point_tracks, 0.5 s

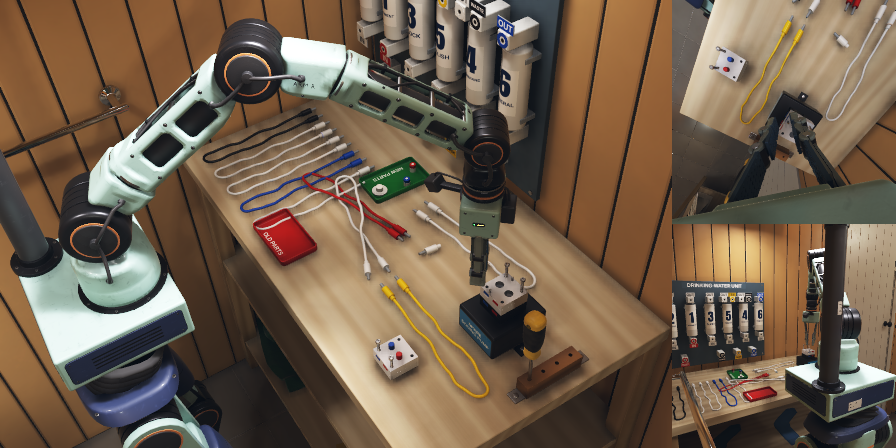R 241 74 1338, 9 70 71, 24 -71 67, 23. Base. Camera 2037, -9 -71 -70
0: (480.8, 216.8, 1.253)
1: (476.5, 276.5, 1.324)
2: (479.7, 257.7, 1.353)
base: (0.000, 0.000, 0.000)

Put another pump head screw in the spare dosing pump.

0: (418.6, 269.1, 1.249)
1: (417.3, 326.3, 1.320)
2: (421.8, 306.4, 1.348)
